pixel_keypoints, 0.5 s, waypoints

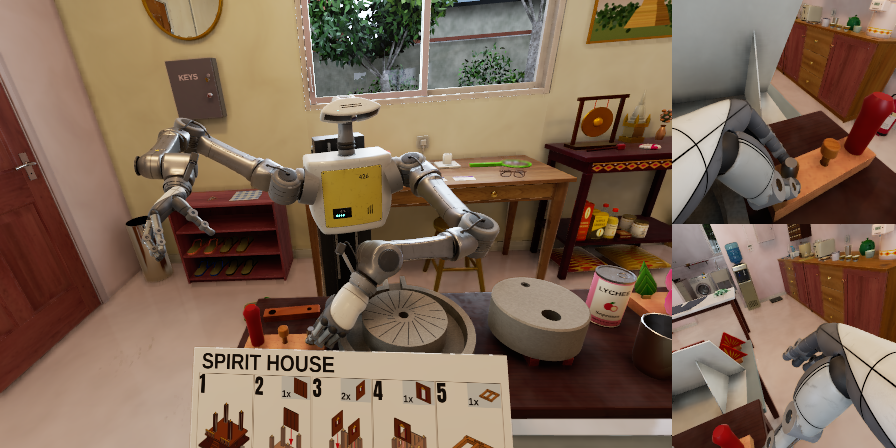R -341 35 732, 63 76 -16, -61 36 -71, 104, tips 9 -10 133, 25 112 135, 7 113 135, -11 113 131. L -52 249 720, -56 67 48, 25 -41 88, 8, tips 15 -32 134, 17 -65 136, 7 -47 80, -11 -44 71. Base. Camera 570, -7 -91 -41

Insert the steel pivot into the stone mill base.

R343472477397513491352548480t500500500i500500500m500500500r500500500 L513587467483630465480639474t503475492i504520492m500500493r500500494 B500500500
